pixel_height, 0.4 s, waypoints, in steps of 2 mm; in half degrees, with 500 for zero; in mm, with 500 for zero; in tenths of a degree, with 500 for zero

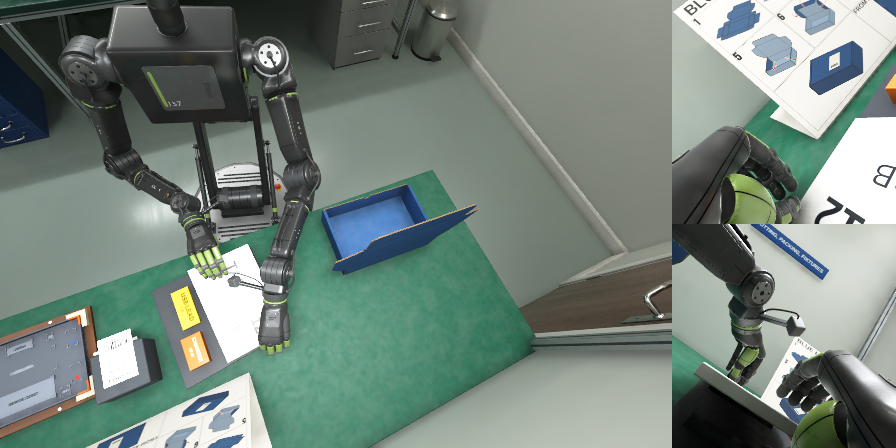R -233 881 219, 41 58 -71, 29 -82 -50, 48, tips 15 14 125, 21 78 126, 4 77 126, -12 78 122, -27 81 110. L -87 906 28, -1 96 -28, 1 28 96, 3, tips 15 -39 124, 21 -56 125, 4 -56 125, -13 -57 122, -27 -59 109. Base. Camera 1740, 10 92 39, 99 -10 0

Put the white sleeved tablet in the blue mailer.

R221268429500500500486t500506500i500491500m500490500r500492500l500495500 L269338410502500500525t502525504m500500500l500499500 B500500500
